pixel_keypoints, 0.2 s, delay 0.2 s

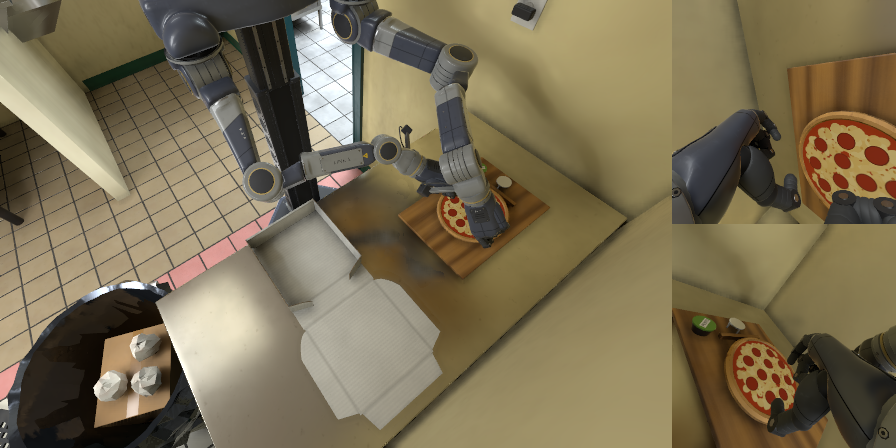R 314 -88 830, 46 54 71, 85 -5 -52, 34, tips 15 13 109, 15 80 111, 6 44 74, -10 40 66, -21 39 59. L 387 -4 771, 65 1 76, -11 -99 10, 33, tips 15 -14 110, 16 -80 110, 6 -43 74, -10 -40 66, -22 -39 59. Base. Camera 1666, -6 -50 -86

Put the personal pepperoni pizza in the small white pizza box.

R601417530602461524619459530t500500500m500500500r500500500l500500500 L631504533645492528647517530t500500500i500500500m500500500r500500501l500500500
